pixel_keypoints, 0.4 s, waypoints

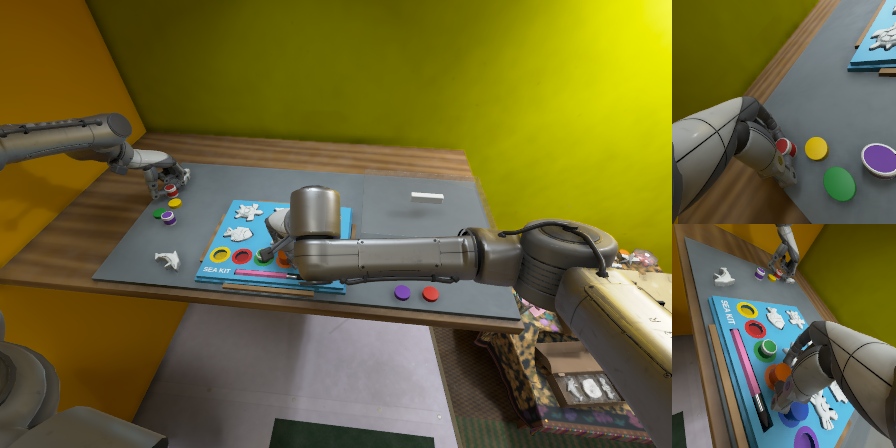R -109 66 671, -2 69 73, -57 -61 56, 16, tips 16 28 122, 18 72 123, 7 49 68, -11 47 60. L -454 -91 855, -1 70 71, -58 58 -57, 12, tips 16 -30 122, 18 -70 123, 7 -47 76, -11 -43 68. Base. Head 15 46. Camera 574, 1 -70 -71

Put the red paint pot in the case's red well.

R443486500454553498444534503t500499500i500501500m500500500r500499500 L321389445336451455343445447t500494499i500505498m500500495r500499495 B500500500
